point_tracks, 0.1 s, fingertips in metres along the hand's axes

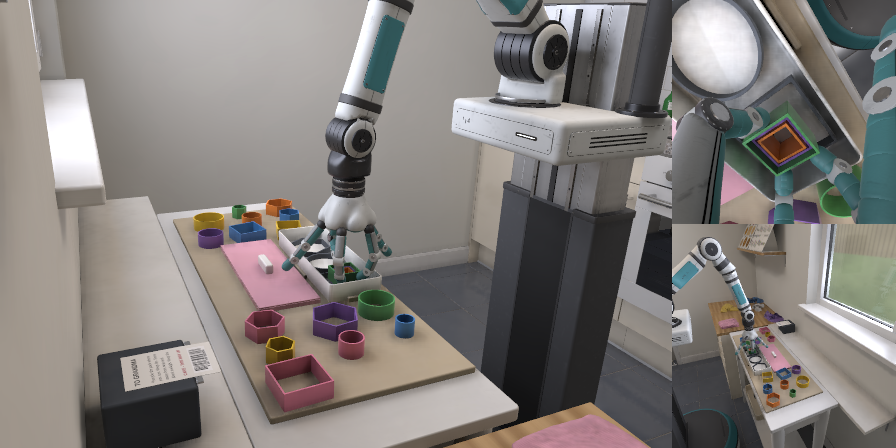R 18 85 1085, -3 94 33, 39 31 -87, 51, tips 0 -34 147, 107 -35 135, 19 27 147, -20 28 146, -105 -34 136. Base. Camera 496, 2 -94 -34
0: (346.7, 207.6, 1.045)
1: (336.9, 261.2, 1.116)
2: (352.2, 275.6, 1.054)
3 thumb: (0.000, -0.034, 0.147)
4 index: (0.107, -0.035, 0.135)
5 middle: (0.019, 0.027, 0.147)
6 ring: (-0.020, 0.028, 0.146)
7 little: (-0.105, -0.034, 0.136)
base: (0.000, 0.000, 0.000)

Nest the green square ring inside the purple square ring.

0: (346.4, 210.2, 1.047)
1: (338.1, 265.0, 1.111)
2: (350.0, 276.5, 1.062)
3 thumb: (0.000, -0.030, 0.145)
4 index: (0.109, -0.036, 0.132)
5 middle: (0.018, 0.025, 0.147)
6 ring: (-0.020, 0.026, 0.146)
7 little: (-0.109, -0.036, 0.132)
